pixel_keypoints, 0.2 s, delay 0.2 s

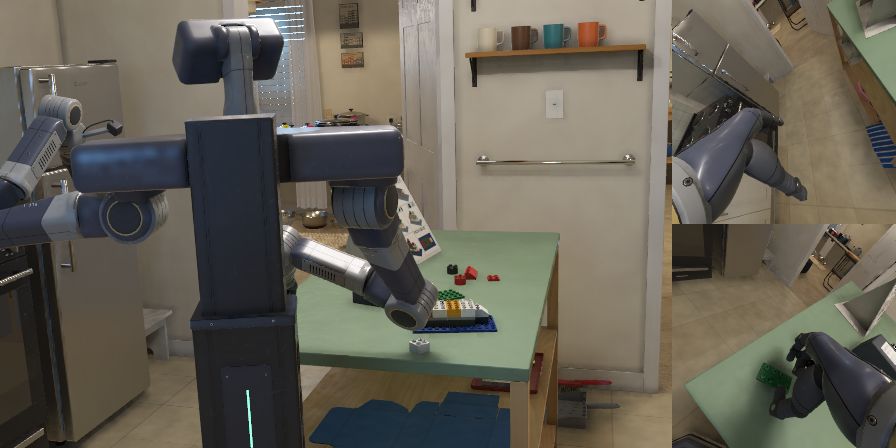R -152 225 1870, -8 98 20, -7 -20 98, 26, tips 16 18 106, 16 76 107, 6 43 74, -10 40 66, -21 39 60. L -540 -48 1786, 5 98 20, 2 20 -98, 96, tips 15 12 123, 21 -106 124, 4 -106 125, -13 -107 122, -28 -104 102. Base. Camera 1426, -5 -98 -20

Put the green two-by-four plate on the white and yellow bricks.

R438579502435659500435647504t500500500i499500500m500500500r500500500l500500500 L253387500 B500500500
